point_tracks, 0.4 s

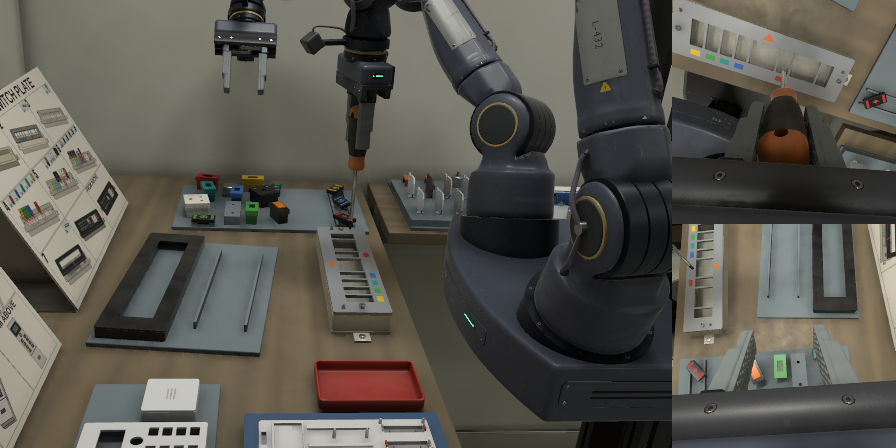R -163 -245 1242, 1 95 -32, -99 -3 -11, 49. L 34 -134 1082, -7 92 38, -33 -39 86, 33. Base. Camera 529, 7 -92 -38
0: (245.3, 27.1, 1.281)
1: (262.4, 86.0, 1.246)
2: (223.4, 83.9, 1.238)
10: (363.5, 58.2, 1.036)
11: (350.8, 131.9, 1.105)
12: (362.9, 141.4, 1.060)
base: (0.000, 0.000, 0.000)

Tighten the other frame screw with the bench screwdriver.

0: (245.3, 27.1, 1.281)
1: (262.3, 86.0, 1.246)
2: (223.4, 83.9, 1.238)
10: (369.5, 66.1, 0.976)
11: (357.1, 147.0, 1.029)
12: (367.4, 150.4, 1.016)
